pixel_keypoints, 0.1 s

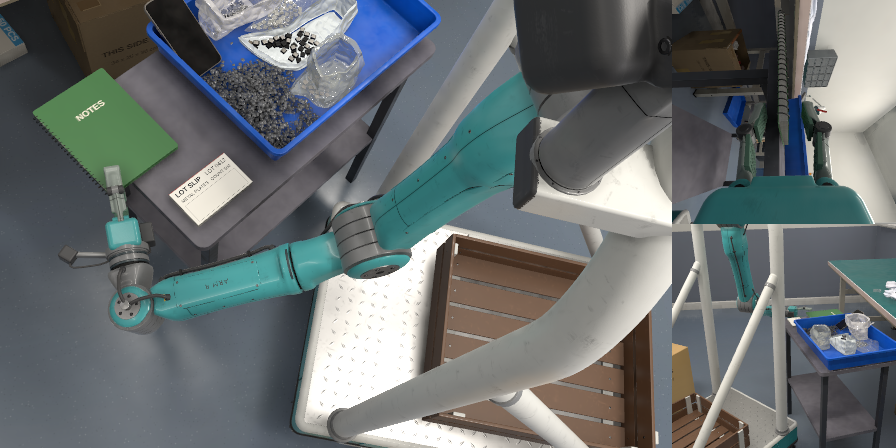R -383 -74 1114, -27 -92 30, 19 -36 -92, 45. Camera 1726, 19 -36 -91

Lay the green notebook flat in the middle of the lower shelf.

R291530500281439484278430516
